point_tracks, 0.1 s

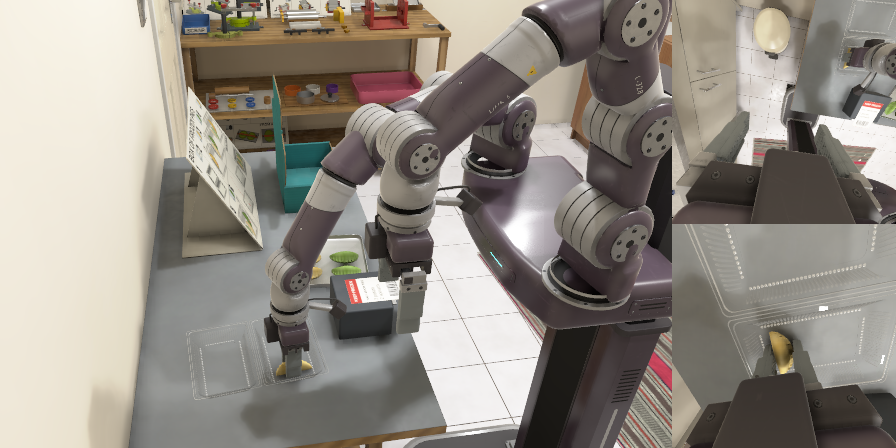R -85 266 1171, -2 83 55, -27 -53 80, 26. L 82 97 819, -1 83 56, -16 -55 82, 94. Base. Camera 888, 1 -83 -56
0: (289.1, 315.2, 1.105)
1: (293.1, 371.6, 1.153)
2: (287.9, 354.1, 1.190)
10: (403.5, 221.0, 0.752)
11: (387.0, 269.8, 0.866)
12: (408.0, 325.6, 0.773)
base: (0.000, 0.000, 0.000)

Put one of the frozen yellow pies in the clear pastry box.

0: (289.3, 314.9, 1.106)
1: (293.7, 372.6, 1.151)
2: (287.7, 352.5, 1.193)
10: (403.4, 220.9, 0.752)
11: (386.9, 269.8, 0.866)
12: (408.0, 325.5, 0.773)
